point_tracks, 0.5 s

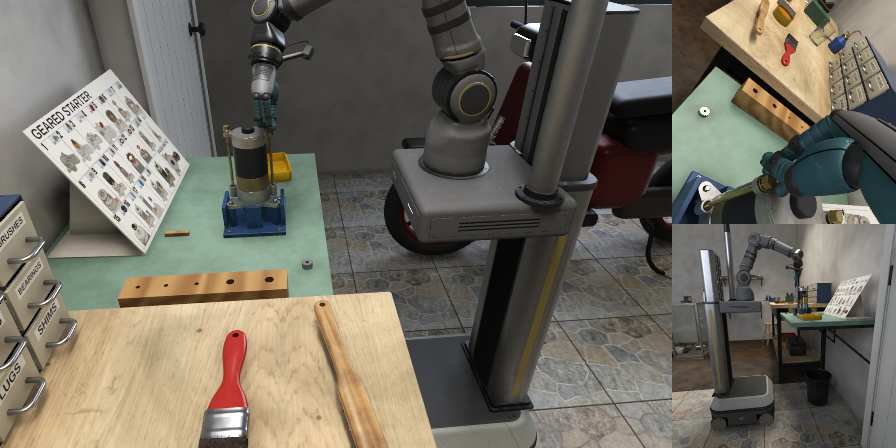R -136 -196 946, -1 85 53, -18 52 -84, 0, tips 27 47 99, 19 44 106, 4 36 101. Base. Camera 1379, 0 -85 -53
0: (262.5, 62.6, 0.883)
1: (268.1, 122.9, 0.954)
2: (265.1, 126.3, 0.938)
3: (0.027, 0.047, 0.099)
4: (0.019, 0.044, 0.106)
5: (0.004, 0.036, 0.101)
base: (0.000, 0.000, 0.000)

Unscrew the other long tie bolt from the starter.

0: (262.5, 62.5, 0.884)
1: (268.4, 122.6, 0.956)
2: (265.4, 126.1, 0.939)
3: (0.014, 0.036, 0.101)
4: (0.019, 0.042, 0.105)
5: (0.005, 0.042, 0.104)
